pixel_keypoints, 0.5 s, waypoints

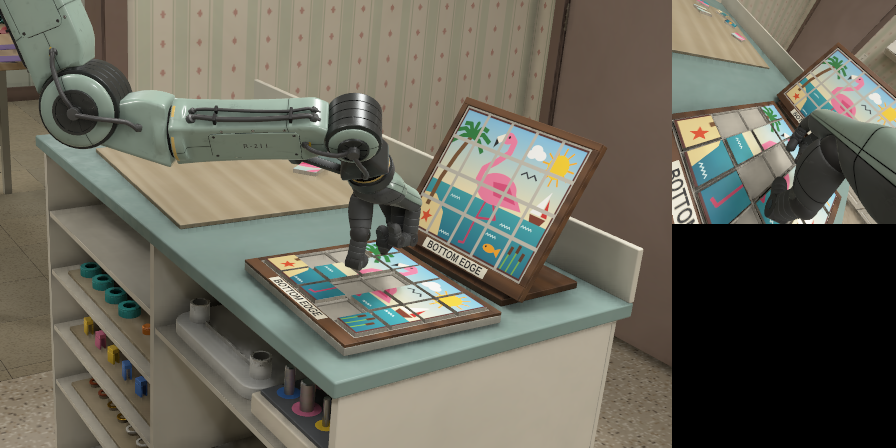R 55 55 1439, -7 93 35, 52 -27 81, 29, tips 22 23 129, 22 90 130, 8 53 89, -14 48 79. Base. Camera 611, 7 -94 -35

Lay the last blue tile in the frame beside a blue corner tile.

R543439501528563501545548501i500500500m500500500r500501499 B515501591
